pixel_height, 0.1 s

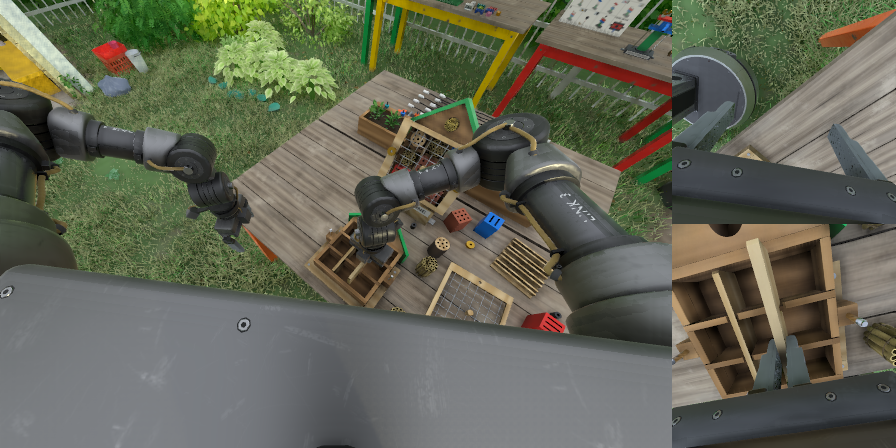R 98 653 241, 4 100 5, 76 0 -65, 8. L -280 617 312, 1 100 0, 6 0 100, 110. Base. Camera 777, 0 88 48, 100 0 0

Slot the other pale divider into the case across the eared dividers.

R366258116500500500492 L244230160500500500500 B500500500
